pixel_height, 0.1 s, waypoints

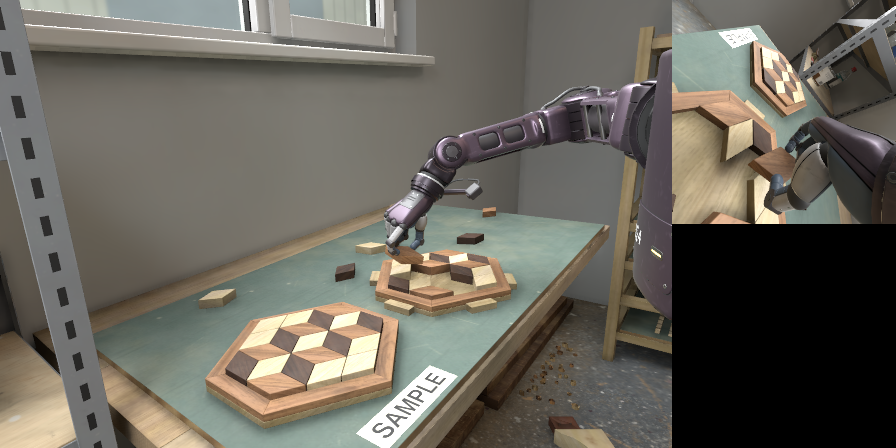R 113 280 796, -13 98 15, -78 -1 -62, 21, tips 14 16 91, 14 61 92, 5 37 53, -8 34 48, -18 34 44. Base. Camera 359, -1 26 97, 100 5 0

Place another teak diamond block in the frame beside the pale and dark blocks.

R412260068501479501485t500506498i501492497m500499502r500500500l500500500 B500500500
